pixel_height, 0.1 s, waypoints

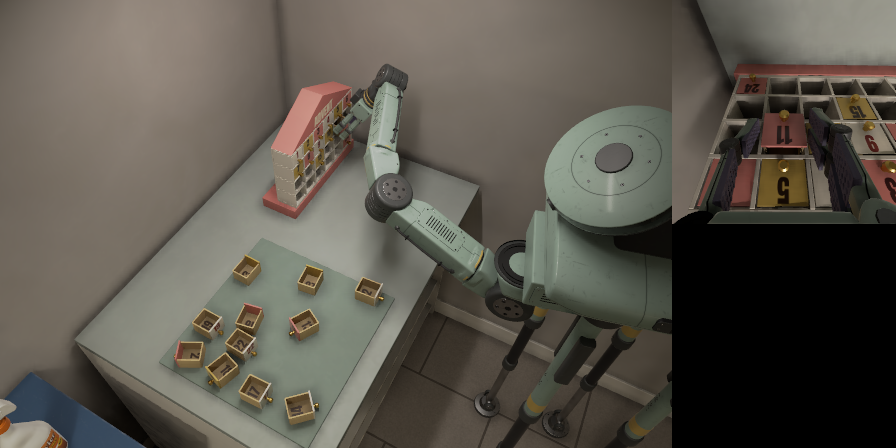R 20 1077 1301, -48 84 27, -48 0 -88, 58. Base. Camera 1255, -1 76 65, 100 1 0

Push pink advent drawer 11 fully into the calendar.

R354127179 B500500500
